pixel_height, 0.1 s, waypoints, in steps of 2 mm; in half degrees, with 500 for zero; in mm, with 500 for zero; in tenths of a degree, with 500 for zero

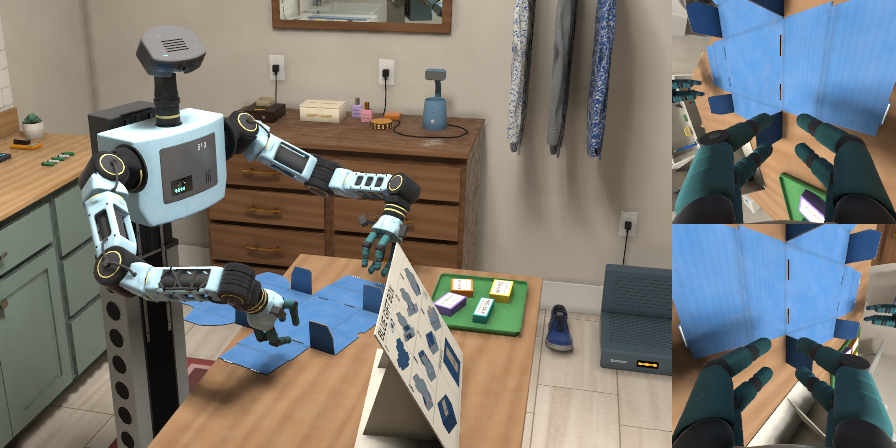R -123 899 1711, 37 74 56, 41 -67 62, 25, tips 19 -21 131, 19 21 131, -19 21 131, -19 -21 131. L 88 897 2032, -36 74 -56, 41 67 62, 25, tips 18 20 132, 19 -21 131, -19 -21 131, -19 20 131. Base. Camera 1842, 0 36 93, 100 1 0

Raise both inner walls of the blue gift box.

R239341461500500501501t500500500i500500500m500500500r500501500 L367258462500502500501t500501500i500500500m500500499r500500500 B500499500
